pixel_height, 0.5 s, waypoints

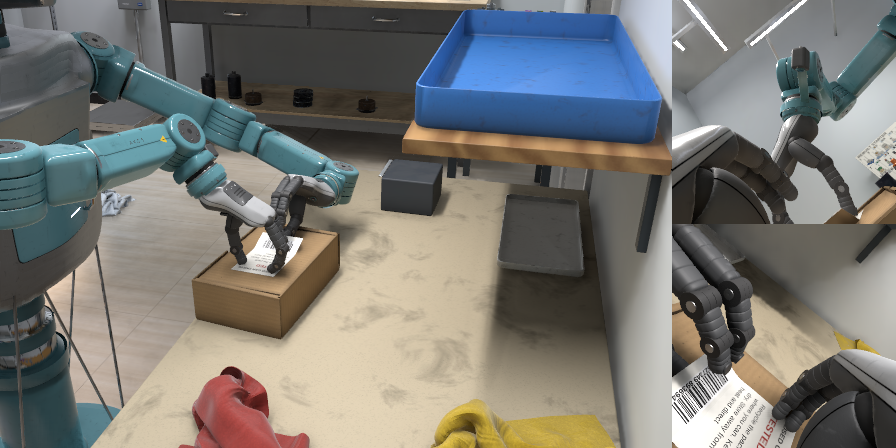R -126 534 987, 6 100 5, 93 -4 -37, 42, tips 15 18 125, 22 76 125, 5 75 125. L -96 517 1069, -33 47 -82, 18 88 43, 33, tips 15 -22 123, 21 -70 125, 4 -70 126. Base. Camera 621, 0 43 90, 100 1 0

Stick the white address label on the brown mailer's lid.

R256264077502500502503t500500500i500500500m499507503 L296205116501500500506t500506502i500500500m500500499 B500500500
